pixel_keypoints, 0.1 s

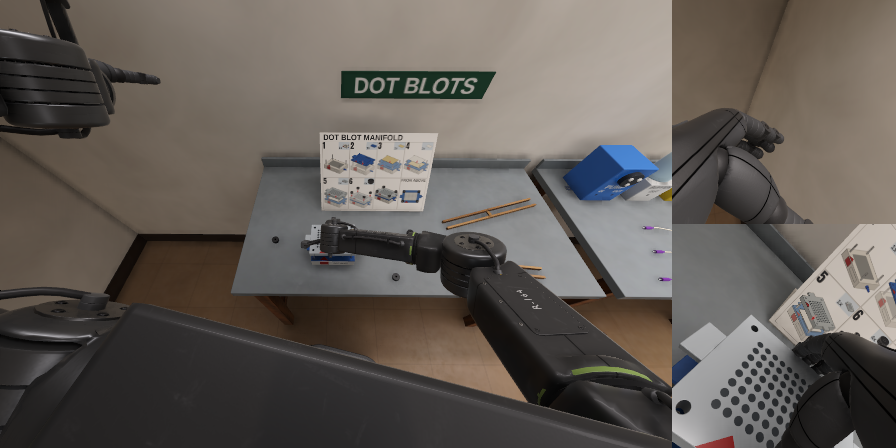R -17 51 755, 0 55 83, 1 -83 55, 81, tips 14 -22 98, 19 98 99, 4 97 101, -10 97 98, -24 90 85. L -337 -229 355, 11 -49 86, 99 6 -9, 81, tips 13 10 103, 18 -89 104, 3 -90 105, -11 -90 102, -24 -88 86. Base. Camera 749, 0 -55 -83

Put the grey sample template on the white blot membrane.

R493491500494541500494502500t495509503i500488504m501489502r500491503l500502499 L189274499 B500500500
